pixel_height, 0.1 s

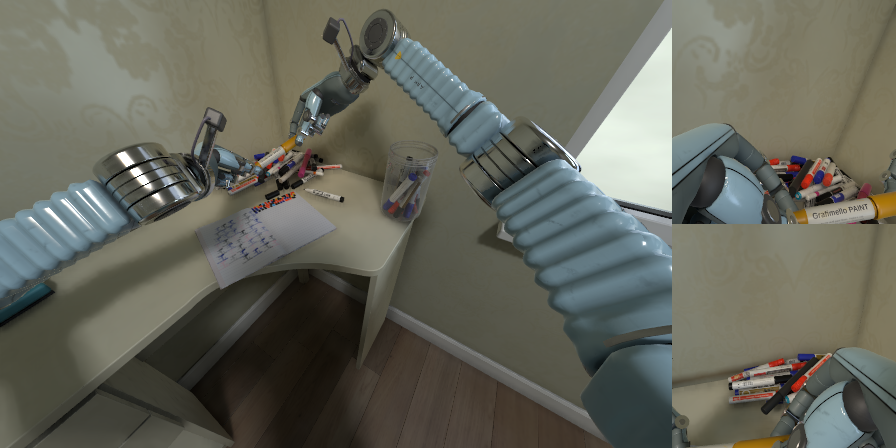R -90 195 517, -39 76 -52, -56 26 79, 0, tips 17 69 128, 17 99 127, 7 69 66, -10 65 57, -22 63 50. L -177 228 439, 64 57 51, 63 -2 -78, 0, tips 18 -75 127, 18 -100 128, 6 -67 79, -9 -64 57, -22 -63 50. Camera 383, 0 66 75, 100 0 0

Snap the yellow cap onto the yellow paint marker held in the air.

R294138187500500500500t502519494i504480494m500500500r500500500l500500500 L252166156500500500500t499481492i503524491m500500496r499500500l500500500
